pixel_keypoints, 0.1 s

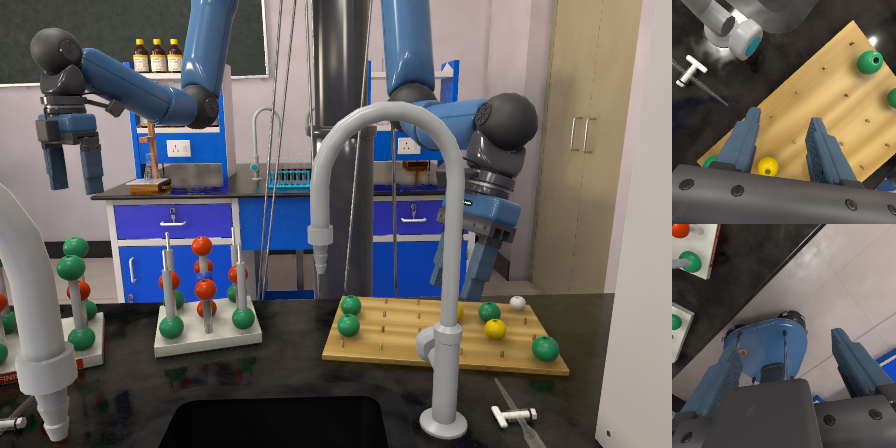R -462 -70 854, 1 97 24, -86 -11 49, 94. L 160 81 642, -28 96 6, -50 -20 84, 48. Base. Camera 1135, -1 -97 -24

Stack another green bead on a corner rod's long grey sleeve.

R232337500 L686481490638598488678623487 B500500500
